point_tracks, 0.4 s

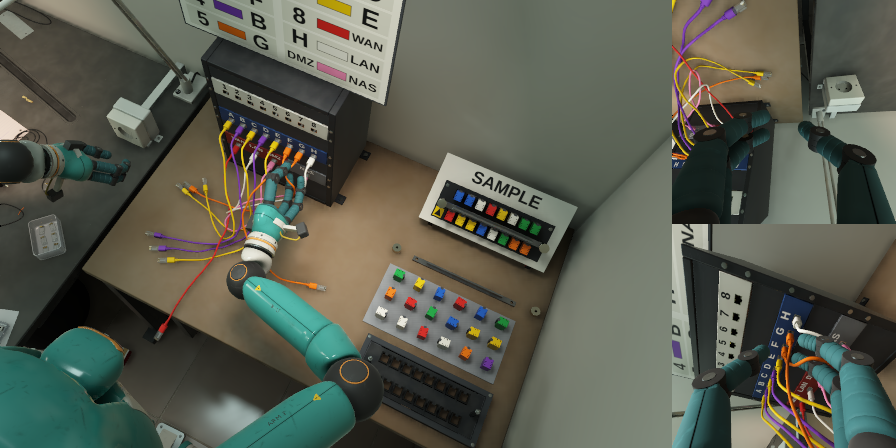R -92 -96 1112, 31 -85 42, 32 51 80, 27, tips 0 -25 146, 12 23 147, -12 16 146. L -454 -128 1129, 36 -11 93, -79 -57 24, 31, tips 0 24 145, 12 -23 147, -12 -23 147. Base. Camera 1171, 3 -43 -90
0: (267.9, 226.0, 1.061)
1: (284.7, 168.0, 1.093)
2: (293.7, 181.6, 1.131)
3: (0.000, -0.025, 0.146)
4: (0.012, 0.023, 0.147)
5: (-0.012, 0.016, 0.146)
10: (64.3, 160.6, 1.017)
11: (103.4, 153.6, 1.135)
12: (120.6, 167.1, 1.123)
13: (0.000, 0.024, 0.145)
14: (0.012, -0.023, 0.147)
15: (-0.012, -0.023, 0.147)
base: (0.000, 0.000, 0.000)

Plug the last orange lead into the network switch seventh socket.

0: (267.4, 226.3, 1.058)
1: (284.4, 168.5, 1.092)
2: (292.6, 181.6, 1.128)
3: (0.000, -0.022, 0.146)
4: (0.012, 0.020, 0.147)
5: (-0.012, 0.021, 0.143)
10: (63.9, 161.0, 1.014)
11: (103.2, 153.7, 1.132)
12: (120.5, 167.3, 1.120)
13: (0.000, 0.025, 0.145)
14: (0.012, -0.023, 0.146)
base: (-0.001, -0.001, -0.002)
